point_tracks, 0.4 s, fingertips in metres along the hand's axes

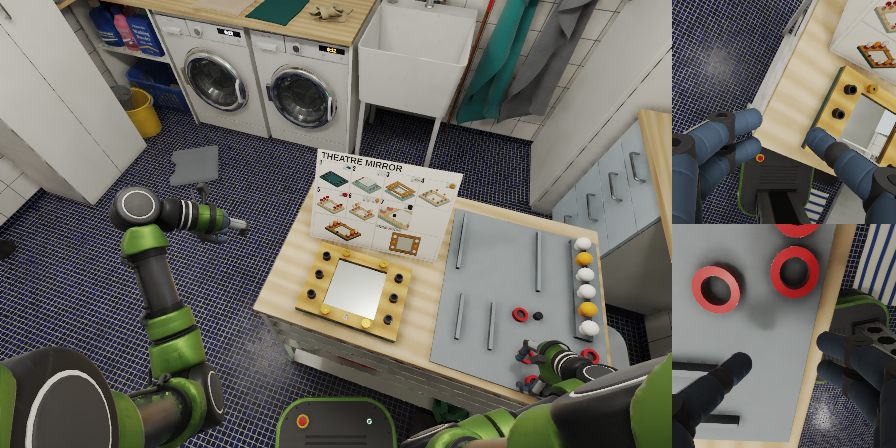R 467 367 825, -11 54 83, -12 83 -55, 47, tips 0 -33 145, 12 32 146, -12 32 147. L -249 24 793, 19 27 94, 98 -16 -15, 32, tips 0 25 146, 12 -24 147, -12 -24 146. Base. Head 0 57. Camera 967, 0 -54 -84
0: (554.3, 360.8, 0.725)
1: (519.7, 355.9, 0.844)
2: (524.9, 384.9, 0.806)
3 thumb: (0.000, -0.033, 0.145)
4 index: (0.012, 0.032, 0.146)
5 middle: (-0.012, 0.032, 0.147)
10: (202.8, 218.9, 0.680)
11: (241.3, 231.2, 0.789)
12: (221.2, 234.5, 0.797)
13 thumb: (0.000, 0.025, 0.146)
14 index: (0.012, -0.024, 0.147)
15 middle: (-0.012, -0.024, 0.146)
base: (0.000, 0.000, 0.000)
head: (0.001, 1.000)

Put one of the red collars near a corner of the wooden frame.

0: (570.7, 369.2, 0.725)
1: (542.4, 364.6, 0.842)
2: (540.1, 391.6, 0.808)
4 index: (0.012, 0.032, 0.147)
5 middle: (-0.012, 0.032, 0.146)
10: (202.7, 218.9, 0.680)
11: (241.1, 231.2, 0.789)
12: (221.1, 234.5, 0.797)
